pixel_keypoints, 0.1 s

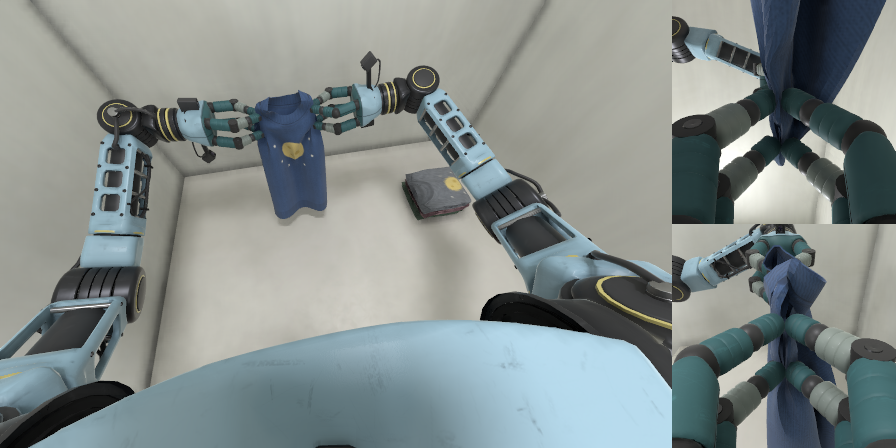R -39 -233 479, -97 23 1, -19 -83 52, 0, tips 19 -7 130, 19 9 131, -19 8 131, -19 -7 131. L -169 -209 464, 97 -12 21, -21 -83 52, 0, tips 20 5 131, 19 -11 132, -19 -10 133, -19 6 130. Base. Camera 1478, 0 -50 -87

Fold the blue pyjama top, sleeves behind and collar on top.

R536308479481329466479320466t499530479i500457463m500457462r500542461 L351342477415331468415342461t499468476i500546461m500545460r500459463 B500500500
